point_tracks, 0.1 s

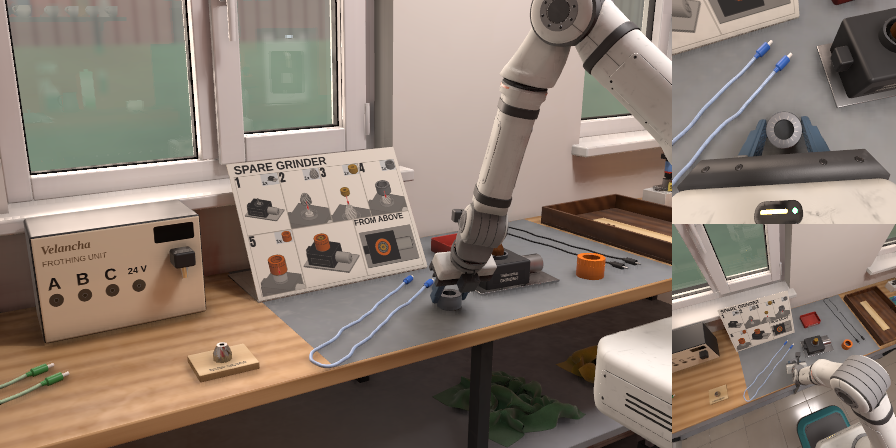R 225 140 1337, -14 62 77, 97 -8 24, 48. Base. Camera 525, -2 -96 -27
0: (465.4, 258.8, 1.245)
1: (431.9, 295.5, 1.329)
2: (463.8, 291.8, 1.346)
base: (0.000, 0.000, 0.000)

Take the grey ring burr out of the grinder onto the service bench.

0: (465.2, 258.9, 1.245)
1: (427.1, 296.1, 1.327)
2: (468.3, 291.4, 1.348)
